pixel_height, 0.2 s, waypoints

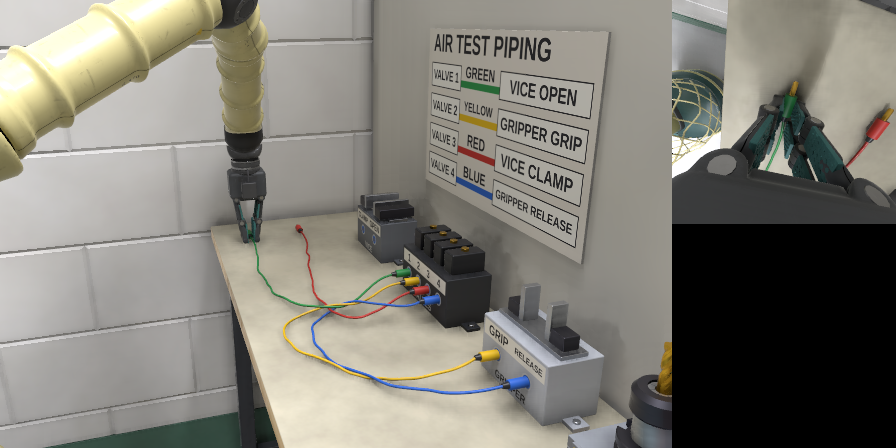R -205 461 1333, 0 100 0, 97 0 26, 12. Base. Camera 479, 0 32 95, 100 1 0

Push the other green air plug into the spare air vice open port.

R249233014500500500488 B500500500
